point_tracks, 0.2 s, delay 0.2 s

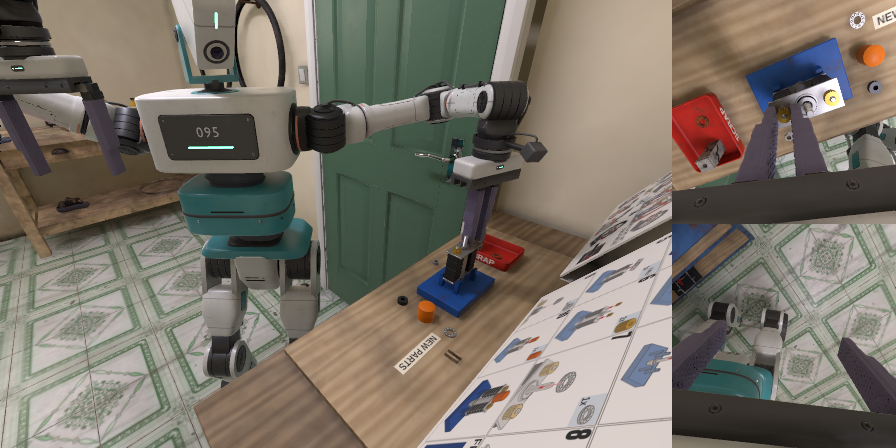R -442 -97 521, 3 88 48, -100 0 6, 128. L 284 23 628, 3 88 47, -90 23 -38, 16. Camera 1309, -2 -88 -48
0: (43.1, 90.2, 0.463)
1: (118.3, 165.9, 0.516)
2: (36.7, 166.6, 0.525)
10: (484.0, 179.1, 0.572)
11: (465.8, 236.3, 0.622)
12: (478.3, 232.1, 0.635)

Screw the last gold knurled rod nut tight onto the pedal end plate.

0: (43.1, 90.1, 0.463)
1: (118.4, 165.8, 0.516)
2: (36.8, 166.6, 0.525)
10: (483.9, 179.1, 0.572)
11: (463.0, 237.1, 0.619)
12: (480.7, 231.2, 0.638)
